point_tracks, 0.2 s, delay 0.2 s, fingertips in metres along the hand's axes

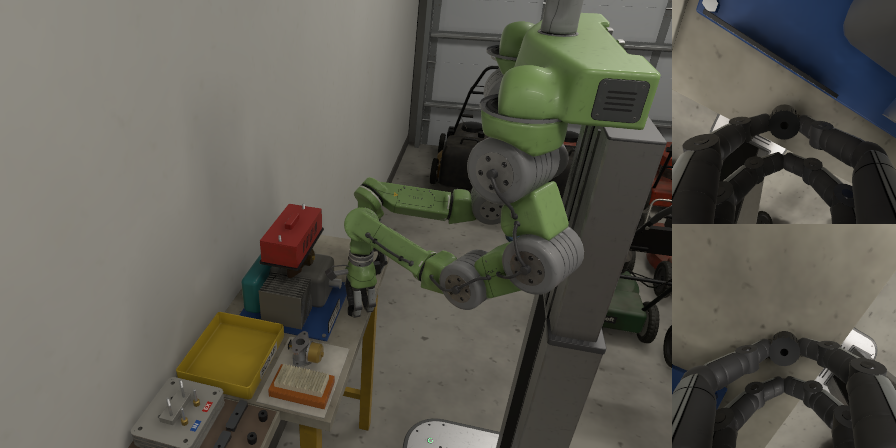R 93 138 1512, -1 86 52, 97 -12 22, 18, tips 18 -16 146, 18 18 146, -18 5 142, -18 -6 142. L 63 218 1351, 0 86 51, -24 -49 84, 18, tips 18 17 146, 18 -17 146, -18 -5 142, -18 6 142. Base. Camera 1771, 0 -86 -51
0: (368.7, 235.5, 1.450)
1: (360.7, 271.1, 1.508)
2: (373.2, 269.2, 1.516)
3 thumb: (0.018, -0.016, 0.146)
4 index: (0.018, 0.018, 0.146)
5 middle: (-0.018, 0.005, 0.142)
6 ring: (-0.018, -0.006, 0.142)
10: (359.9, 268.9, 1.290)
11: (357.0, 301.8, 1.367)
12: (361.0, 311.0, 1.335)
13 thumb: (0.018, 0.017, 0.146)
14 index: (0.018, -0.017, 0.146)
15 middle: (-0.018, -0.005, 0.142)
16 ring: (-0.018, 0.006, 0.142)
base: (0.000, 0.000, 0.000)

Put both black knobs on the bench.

0: (368.5, 235.6, 1.451)
1: (363.1, 270.8, 1.510)
2: (370.7, 269.6, 1.515)
3 thumb: (0.018, -0.007, 0.143)
4 index: (0.019, 0.005, 0.142)
5 middle: (-0.018, -0.001, 0.140)
6 ring: (-0.018, 0.000, 0.140)
10: (360.3, 273.8, 1.297)
11: (357.6, 307.8, 1.369)
12: (360.1, 313.6, 1.349)
13 thumb: (0.018, 0.007, 0.142)
14 index: (0.019, -0.004, 0.142)
15 middle: (-0.018, 0.001, 0.139)
16 ring: (-0.018, 0.000, 0.139)
